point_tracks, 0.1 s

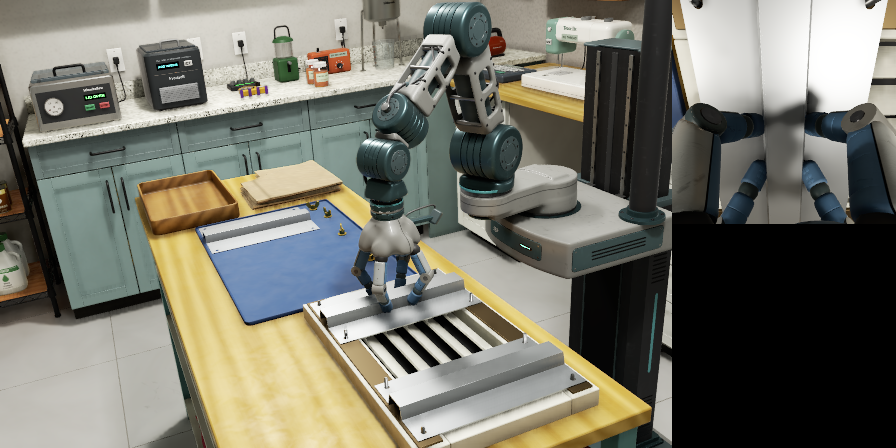R 107 131 1241, 10 93 37, -40 37 -84, 53, tips 0 -35 156, 36 0 157, 0 36 157, -35 0 156. Base. Camera 650, -9 -92 -37
0: (388.0, 234.1, 1.198)
1: (398.6, 284.6, 1.272)
2: (385.9, 302.6, 1.211)
3: (0.000, -0.035, 0.156)
4: (0.036, 0.000, 0.157)
5: (0.000, 0.036, 0.157)
6: (-0.035, 0.000, 0.156)
base: (0.000, 0.000, 0.000)

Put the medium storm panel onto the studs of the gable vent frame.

0: (388.5, 234.3, 1.198)
1: (397.8, 286.5, 1.267)
2: (387.6, 300.9, 1.218)
3: (0.000, -0.020, 0.151)
4: (0.011, 0.000, 0.145)
5: (0.002, 0.011, 0.146)
6: (-0.011, 0.000, 0.145)
